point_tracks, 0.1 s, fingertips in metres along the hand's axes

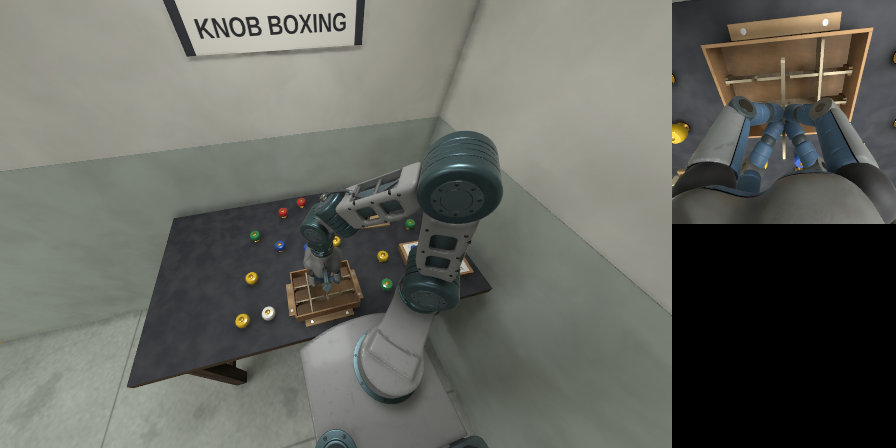R -36 164 705, 0 63 78, -81 -46 37, 6, tips 0 -13 156, 12 0 157, 0 12 157, -13 0 157. Base. Camera 740, 0 -64 -77
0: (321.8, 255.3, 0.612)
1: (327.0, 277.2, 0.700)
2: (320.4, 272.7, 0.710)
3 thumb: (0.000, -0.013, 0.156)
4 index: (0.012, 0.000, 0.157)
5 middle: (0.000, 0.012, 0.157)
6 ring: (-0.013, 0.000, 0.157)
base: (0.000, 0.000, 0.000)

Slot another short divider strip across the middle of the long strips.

0: (319.5, 261.1, 0.611)
1: (324.1, 281.9, 0.701)
2: (318.8, 278.7, 0.707)
3 thumb: (0.000, -0.004, 0.151)
4 index: (-0.005, 0.000, 0.147)
5 middle: (0.000, -0.004, 0.147)
6 ring: (0.004, 0.000, 0.147)
